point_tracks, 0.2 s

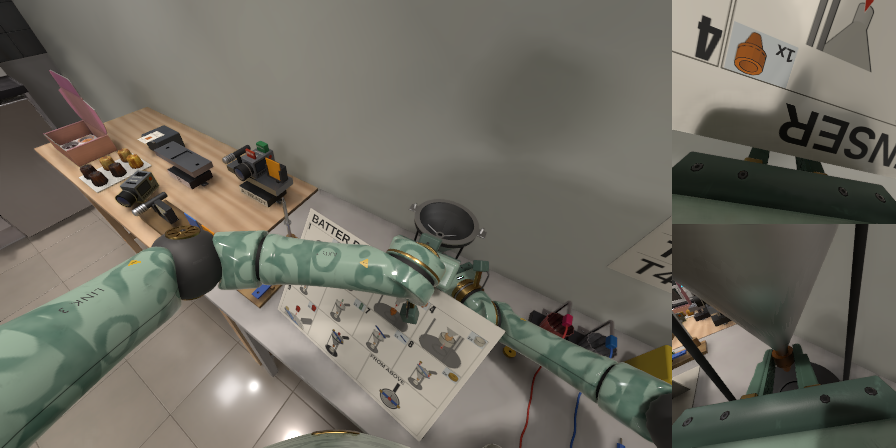R 257 86 737, -35 -56 75, 93 -28 23, 25. L 189 61 550, 44 -2 90, -83 -39 40, 28. Base. Head 0 47. Camera 1536, 0 -68 -73
0: (461.2, 287.5, 0.647)
1: (423.0, 257.4, 0.732)
2: (437.1, 252.4, 0.742)
10: (418.6, 261.6, 0.442)
11: (417.1, 248.1, 0.560)
12: (440.0, 258.3, 0.540)
base: (0.000, 0.000, 0.000)
head: (-0.005, 0.821)

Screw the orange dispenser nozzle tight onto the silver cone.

0: (471.8, 282.0, 0.657)
1: (425.9, 258.9, 0.728)
2: (435.9, 251.5, 0.745)
10: (418.2, 261.5, 0.442)
11: (416.9, 248.1, 0.560)
12: (439.7, 258.3, 0.541)
